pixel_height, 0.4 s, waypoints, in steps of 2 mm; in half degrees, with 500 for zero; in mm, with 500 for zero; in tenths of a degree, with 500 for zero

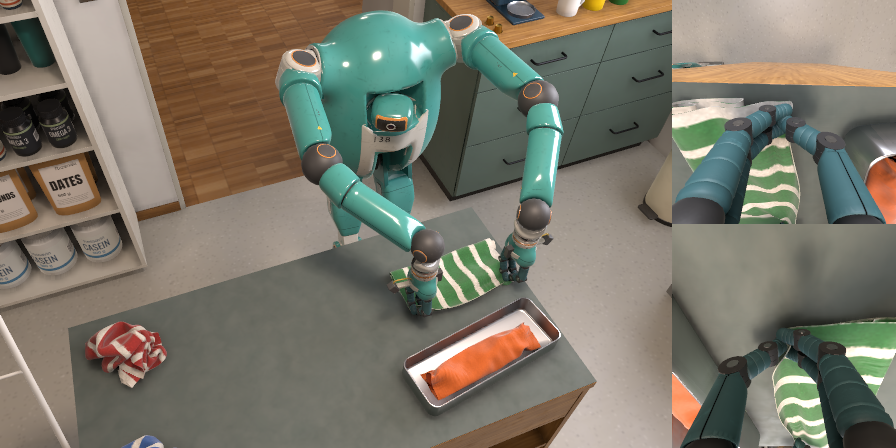R 190 1215 784, 2 100 -2, -32 2 95, 0, tips 0 -4 145, 12 0 145, -12 6 148. L 432 1222 883, 0 100 1, 33 1 -95, 0, tips 0 -1 144, 12 1 146, -12 -3 146. Base. Camera 2101, -1 76 66, 100 1 0

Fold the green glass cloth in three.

R417307444500500500501t500526484i500484491m500476486 L510274442t500478485i500519489m500519489
